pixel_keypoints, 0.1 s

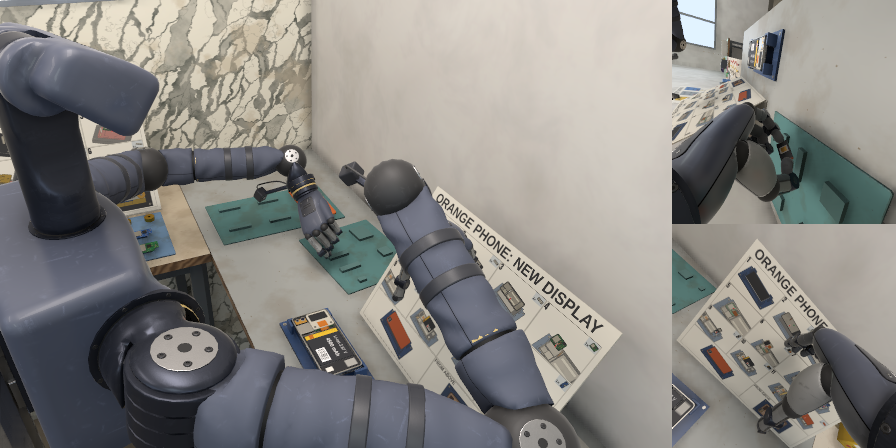R 137 82 824, -2 84 54, 78 -33 54, 96, tips 15 -12 123, 21 106 124, 4 106 125, -13 107 122, -28 104 102. L -10 60 1231, 53 70 47, -2 -55 84, 12, tips 17 -27 107, 17 -65 108, 6 -43 69, -10 -41 62, -22 -40 56. Base. Camera 749, 2 -84 -54

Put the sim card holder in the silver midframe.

R598478500 L473485481497536491500545496t500499499i500501499m500500501r500500500l500500500 B500500500
